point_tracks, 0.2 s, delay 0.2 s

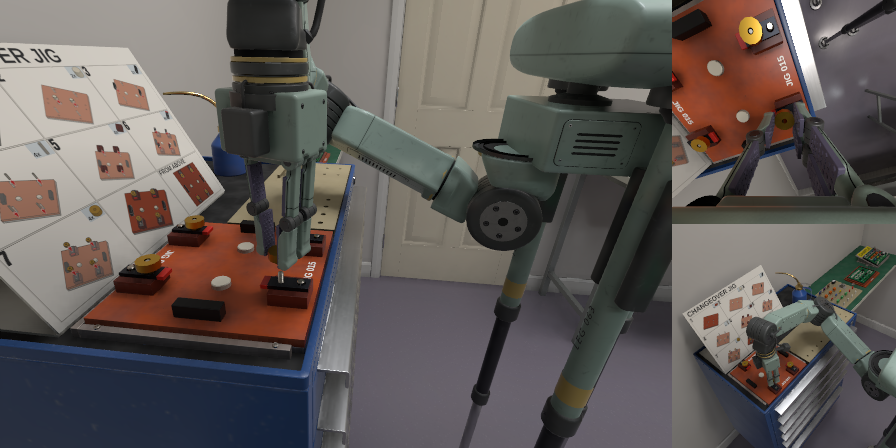R -58 17 366, -2 90 43, 89 22 -41, 23. Base. Camera 260, 3 -90 -43
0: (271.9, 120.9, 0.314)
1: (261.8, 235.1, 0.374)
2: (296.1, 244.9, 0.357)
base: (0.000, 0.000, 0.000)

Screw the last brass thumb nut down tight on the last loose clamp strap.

0: (273.1, 123.3, 0.313)
1: (264.6, 238.9, 0.370)
2: (293.0, 246.3, 0.358)
